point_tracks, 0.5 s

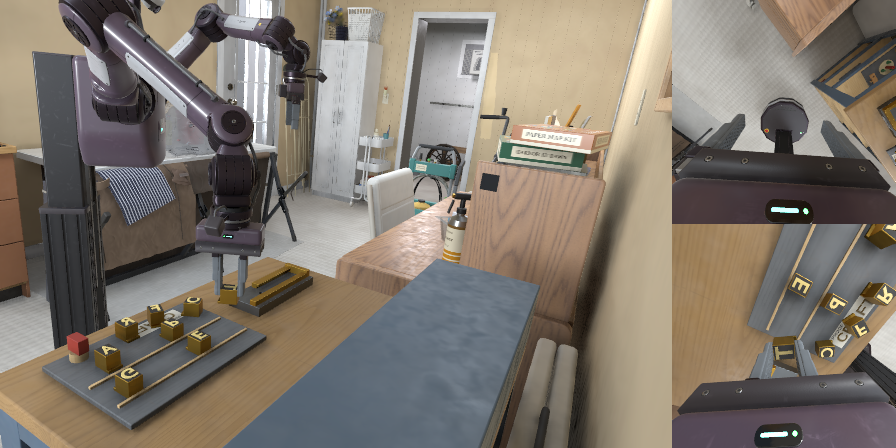R -191 115 813, -9 95 29, -100 -8 -3, 29. L -137 -314 1405, -9 95 29, 24 31 -92, 110. Base. Camera 456, 9 -95 -29
0: (230.4, 223.5, 0.778)
1: (242.7, 287.9, 0.814)
2: (215.3, 285.8, 0.813)
10: (293.3, 82.1, 1.369)
11: (294.1, 124.5, 1.345)
12: (287.9, 120.3, 1.465)
base: (0.000, 0.000, 0.000)

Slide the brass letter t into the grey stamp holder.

0: (250.9, 208.0, 0.866)
1: (256.7, 268.0, 0.895)
2: (240.8, 263.6, 0.908)
10: (293.6, 82.3, 1.369)
11: (294.4, 124.7, 1.345)
12: (288.2, 120.5, 1.465)
base: (0.000, 0.000, 0.001)
